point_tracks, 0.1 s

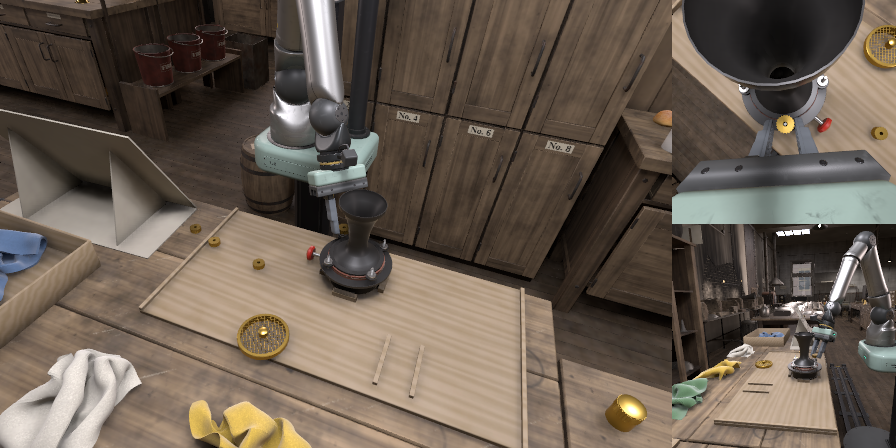R 16 3 830, 14 96 24, -90 22 -37, 30. Camera 610, 6 -78 -62
0: (335.0, 167.3, 0.801)
1: (353.4, 221.9, 0.839)
2: (332.1, 227.1, 0.820)

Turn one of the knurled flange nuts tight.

0: (330.7, 166.0, 0.804)
1: (349.4, 220.4, 0.842)
2: (328.1, 225.6, 0.824)
